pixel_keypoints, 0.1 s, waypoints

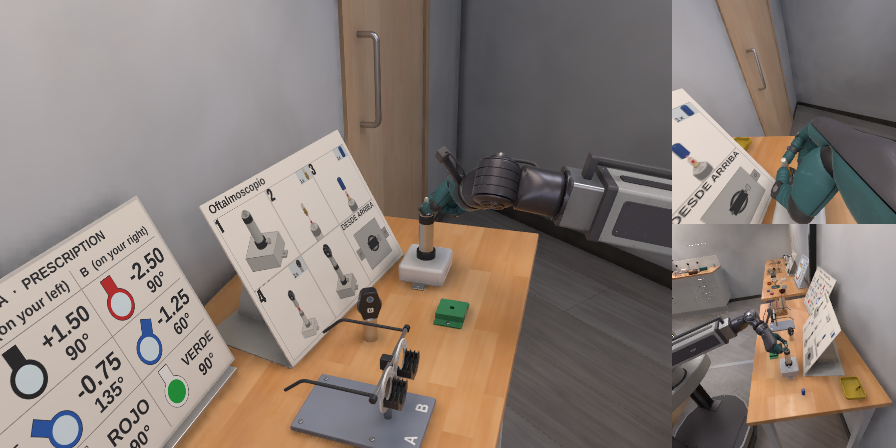R 169 -32 1183, -64 46 62, 46 -41 79, 0, tips 17 37 104, 19 56 104, 6 33 80, -8 30 73, -17 31 64. Base. Camera 646, -5 -90 -44

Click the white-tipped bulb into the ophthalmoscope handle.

R633424499584474499587468499t501505497i501494497m500499495r500499495l501499496 B500499500
